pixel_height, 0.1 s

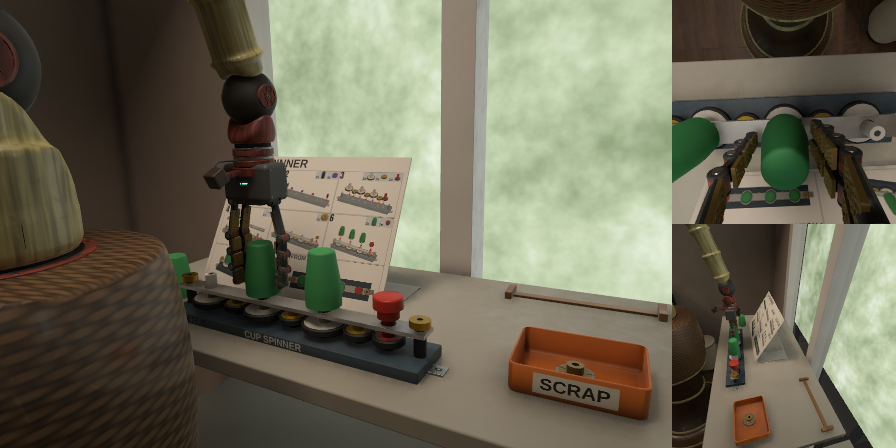R -130 240 756, 0 100 0, -85 0 53, 68. Camera 338, -1 21 98, 100 4 0

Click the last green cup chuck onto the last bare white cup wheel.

R261266109
